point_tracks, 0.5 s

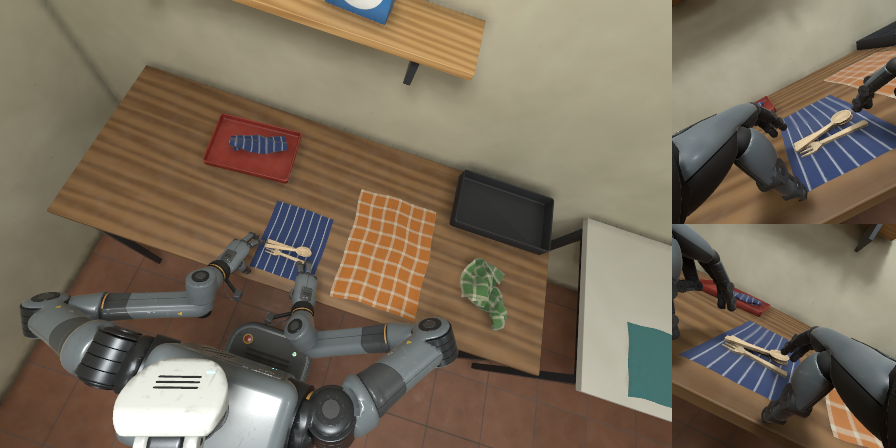R -125 179 1083, -25 -5 97, 32 -95 3, 83, tips 16 -3 123, 28 96 125, 6 96 125, -13 40 67. L -265 101 1068, 20 16 96, -32 94 -9, 85, tips 17 4 124, 28 -97 125, 6 -98 125, -13 -41 67. Base. Camera 1146, 11 -33 -94
0: (302.3, 286.9, 0.967)
1: (291.2, 293.2, 1.081)
2: (301.6, 263.0, 1.085)
3: (0.016, -0.003, 0.123)
4: (0.028, 0.096, 0.125)
5: (0.006, 0.096, 0.125)
6: (-0.013, 0.040, 0.067)
10: (233.6, 251.6, 0.952)
11: (246.5, 270.5, 1.063)
12: (257.9, 239.1, 1.073)
13: (0.017, 0.004, 0.124)
14: (0.028, -0.097, 0.125)
15: (0.006, -0.098, 0.125)
16: (-0.013, -0.041, 0.067)
base: (0.000, 0.000, 0.000)

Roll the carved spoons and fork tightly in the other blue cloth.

0: (301.0, 290.8, 0.982)
1: (290.2, 296.6, 1.096)
2: (300.4, 266.8, 1.099)
4: (0.028, 0.097, 0.125)
5: (0.006, 0.097, 0.125)
10: (240.2, 267.4, 0.970)
11: (253.8, 282.8, 1.084)
12: (264.4, 251.8, 1.088)
13: (0.017, 0.005, 0.124)
14: (0.028, -0.098, 0.125)
